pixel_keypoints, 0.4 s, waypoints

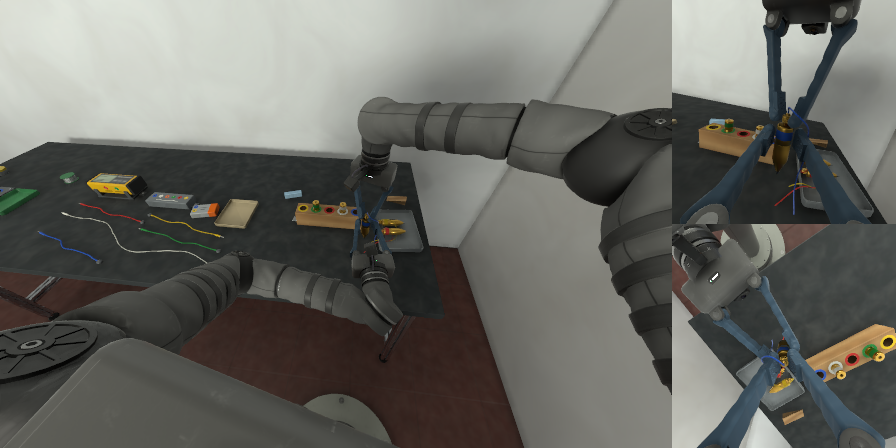R 87 -27 626, 0 70 72, -89 -33 32, 12. L 88 4 649, -1 -72 69, 100 -1 1, 29. Camera 628, 0 -70 -72

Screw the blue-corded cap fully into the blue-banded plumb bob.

R535429498533481514528485483 L522552508537504499520500511
